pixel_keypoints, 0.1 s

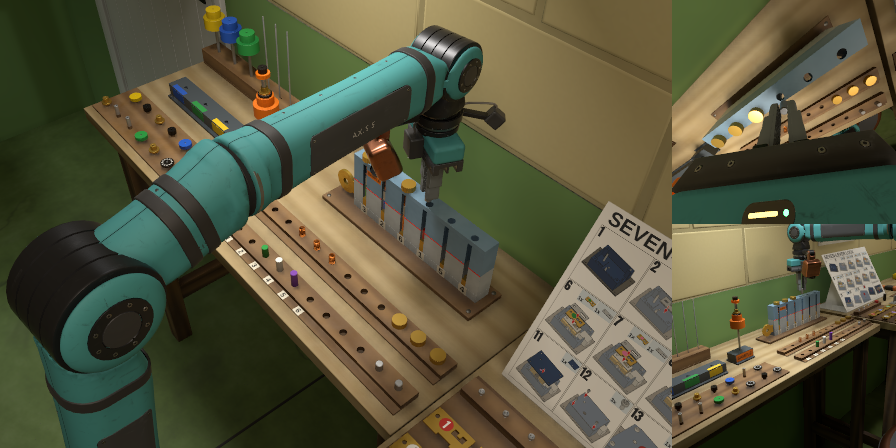R 148 -57 1091, 1 72 69, 26 67 -70, 11. Camera 885, -1 -72 -70

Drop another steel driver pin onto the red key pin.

R600357510591440508596456511
